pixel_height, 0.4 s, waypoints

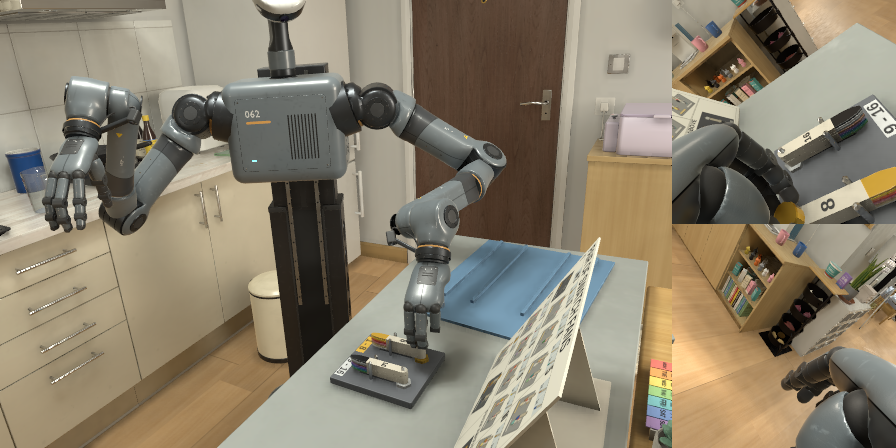R -469 272 900, 1 100 0, -9 0 -100, 96, tips 17 -13 122, 29 106 123, 6 107 125, -18 107 121. L 115 532 825, 1 100 -1, 33 1 94, 15, tips 17 -30 123, 25 -62 124, 6 -62 124, -13 -41 58. Base. Camera 596, -3 34 94, 100 7 0

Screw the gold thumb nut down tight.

R090211325t500500500 L420336063501559500485t501485495i499509497m500507498r500499499 B500500500
